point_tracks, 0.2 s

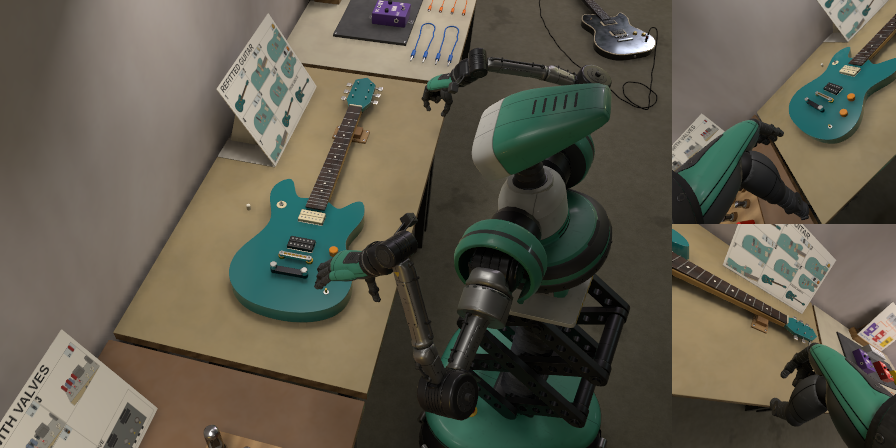R 299 -340 2016, 4 67 74, -82 -40 40, 20, tips 15 22 124, 15 71 125, 6 43 74, -10 40 66, -21 39 59. L 32 133 1430, 3 67 74, 88 34 -34, 96, tips 15 12 123, 21 -106 124, 4 -106 125, -13 -107 122, -28 -104 102. Base. Camera 1400, -3 -68 -74
0: (438.2, 75.7, 1.927)
1: (441.0, 111.3, 2.008)
2: (429.2, 106.8, 2.024)
3: (0.015, 0.022, 0.124)
4: (0.015, 0.071, 0.125)
5: (0.006, 0.043, 0.074)
6: (-0.010, 0.040, 0.066)
7: (-0.021, 0.039, 0.059)
10: (349.6, 249.1, 1.341)
11: (375.0, 296.0, 1.410)
12: (326.4, 275.8, 1.449)
13: (0.015, 0.012, 0.123)
14: (0.021, -0.106, 0.124)
15: (0.004, -0.106, 0.125)
16: (-0.013, -0.107, 0.122)
17: (-0.028, -0.104, 0.102)
base: (0.000, 0.000, 0.000)

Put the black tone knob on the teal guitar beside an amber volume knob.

0: (438.1, 75.6, 1.929)
1: (440.9, 111.2, 2.010)
2: (429.2, 106.7, 2.026)
4: (0.014, 0.071, 0.125)
10: (349.6, 248.1, 1.342)
11: (374.9, 295.1, 1.411)
12: (326.4, 275.0, 1.450)
base: (0.006, -0.040, 0.061)
